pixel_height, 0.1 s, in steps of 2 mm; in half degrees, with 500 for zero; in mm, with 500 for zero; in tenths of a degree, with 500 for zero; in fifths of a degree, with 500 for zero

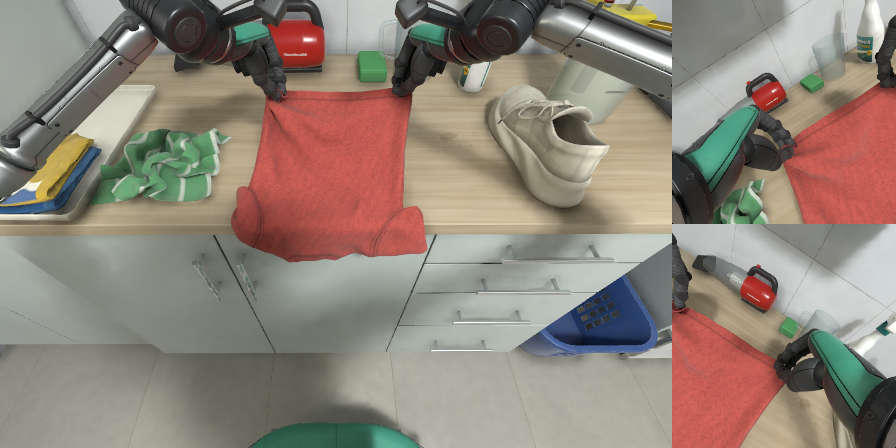R 110 288 495, -22 96 17, -12 -20 97, 0, tips 16 47 122, 24 53 125, 6 53 124, -10 43 56, -22 42 51. L -99 285 492, 24 96 18, -10 21 -97, 0, tips 16 -40 124, 23 -52 125, 8 -53 125, -10 -43 56, -22 -42 51. Base. Head 0 46. Camera 1294, 0 80 61, 100 0 0

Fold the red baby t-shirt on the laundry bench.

R400097495497500500501t501515493i498491496m500492495r500500500l501499501 L276096496497500501500t502479491i498511495m498510495r500500500l500500500 B500500500
